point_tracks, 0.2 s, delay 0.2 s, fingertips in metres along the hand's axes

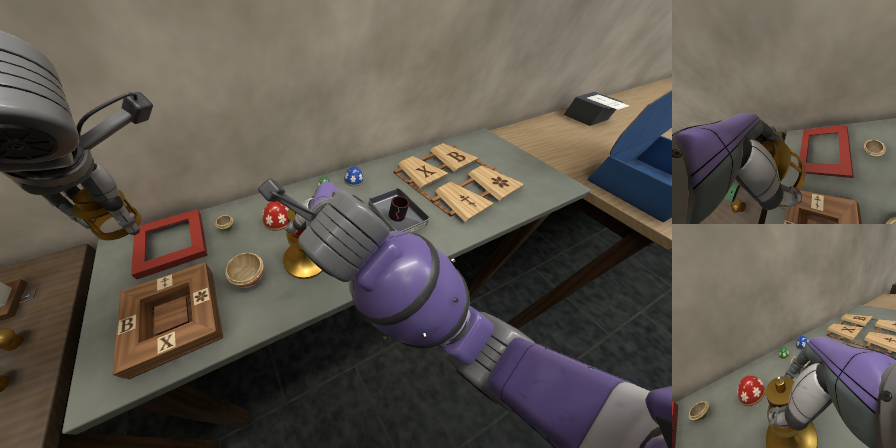R -66 -13 459, -57 28 77, 46 -67 59, 23, tips 15 20 124, 14 71 125, 7 45 63, -10 43 56. L -322 -9 370, 0 66 75, 86 38 -34, 50, tips 15 -15 124, 22 -79 126, 4 -81 125, -12 -73 121. Base. Head -10 49. Camera 1293, 0 -66 -75
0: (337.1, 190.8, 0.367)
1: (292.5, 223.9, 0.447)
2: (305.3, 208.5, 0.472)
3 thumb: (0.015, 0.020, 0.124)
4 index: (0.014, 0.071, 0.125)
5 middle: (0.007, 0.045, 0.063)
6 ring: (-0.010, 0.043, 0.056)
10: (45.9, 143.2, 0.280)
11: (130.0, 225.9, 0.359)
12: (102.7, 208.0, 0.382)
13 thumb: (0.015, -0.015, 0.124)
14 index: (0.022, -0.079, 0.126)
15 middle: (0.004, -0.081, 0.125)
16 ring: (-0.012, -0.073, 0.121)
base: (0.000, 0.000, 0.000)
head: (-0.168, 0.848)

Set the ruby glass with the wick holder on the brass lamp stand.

0: (336.9, 196.9, 0.376)
1: (295.4, 225.5, 0.460)
2: (303.7, 215.4, 0.477)
3 thumb: (0.015, 0.032, 0.122)
4 index: (0.016, 0.060, 0.123)
6 ring: (-0.010, 0.043, 0.057)
10: (45.7, 143.0, 0.280)
11: (126.9, 223.7, 0.361)
12: (105.3, 209.6, 0.379)
13 thumb: (0.017, -0.051, 0.114)
14 index: (0.021, -0.057, 0.121)
15 middle: (0.005, -0.067, 0.121)
16 ring: (-0.012, -0.069, 0.120)
